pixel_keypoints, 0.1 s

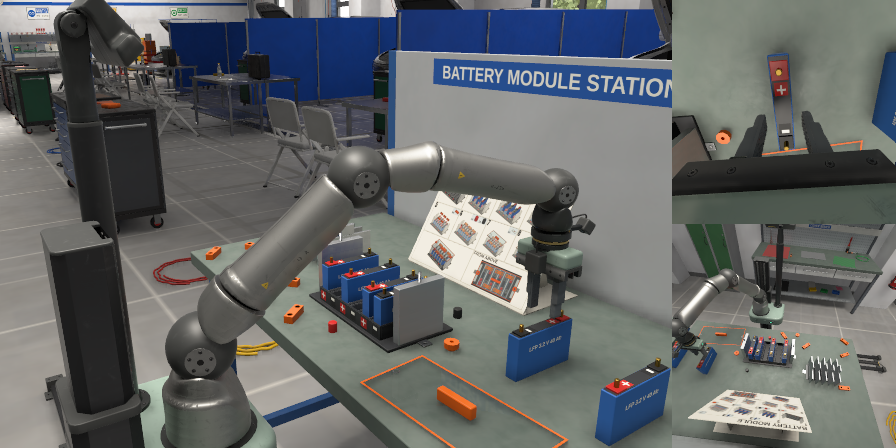R 389 153 1133, 2 95 31, 52 25 -81, 42. Base. Camera 634, -2 -95 -31

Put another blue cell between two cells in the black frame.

R710543505692624503716640508
